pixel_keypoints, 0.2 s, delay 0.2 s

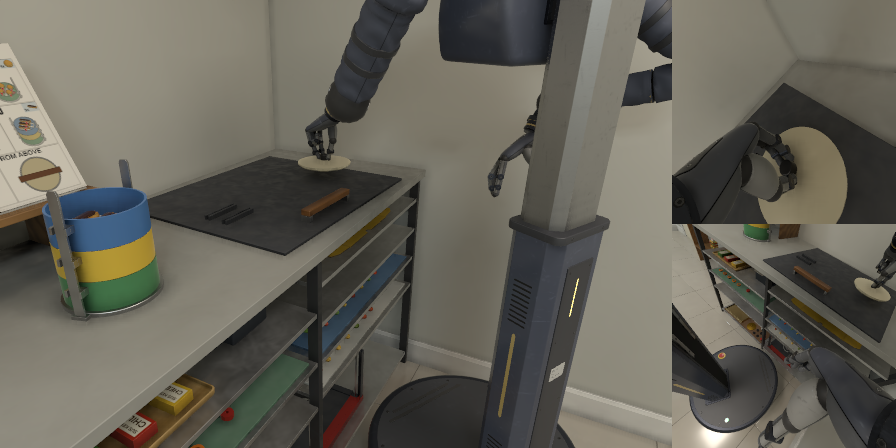R 456 -89 1186, 15 99 3, -97 14 19, 96, tips 15 -12 123, 21 106 124, 4 106 125, -13 107 122, -28 104 102. L -36 -210 1450, 0 92 38, 74 26 -62, 15, tips 15 -29 125, 24 -59 126, 6 -60 125, -10 -41 57, -22 -41 52. Base. Camera 1253, 0 -92 -39

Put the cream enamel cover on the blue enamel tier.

R675373500t500500500i500500500m500500500r500500500l500500500 L487332499489394502485392495t502480494i498510497m499510496r500499499l500500500 B500500500
